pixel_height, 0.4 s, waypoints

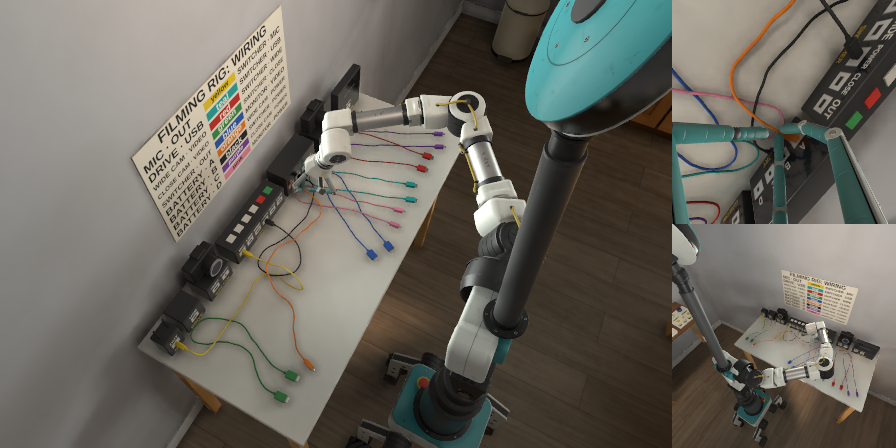R -111 1320 967, -40 90 19, -82 -44 36, 18, tips 0 -29 167, 7 -4 197, -8 -5 197. Base. Camera 1367, 0 85 53, 100 0 0

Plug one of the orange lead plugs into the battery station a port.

R302188044500498500510t500500500i494520503m506520503 B500499500
